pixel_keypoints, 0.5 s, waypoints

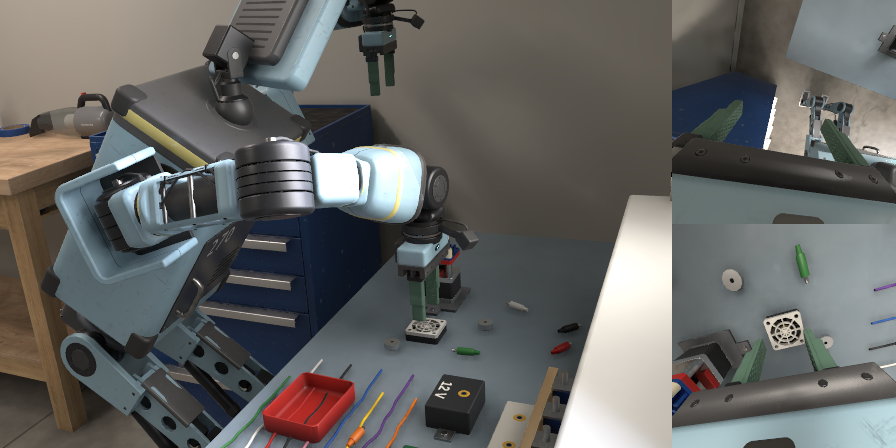R 151 136 1228, 8 94 33, -46 33 -83, 53. L 105 -311 1646, 9 94 33, -33 34 -88, 110. Base. Camera 599, -9 -94 -33

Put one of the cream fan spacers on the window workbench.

R592410502604508487585517517 L542211500 B500500500
